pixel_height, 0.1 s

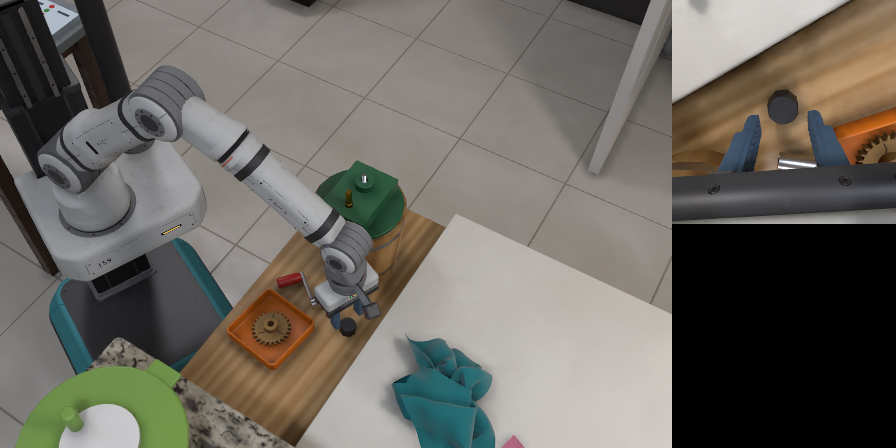R -6 1253 725, -1 100 0, -83 -1 -56, 42. Camera 1306, -2 80 60, 100 2 0

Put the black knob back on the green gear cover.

R347319038500501499500
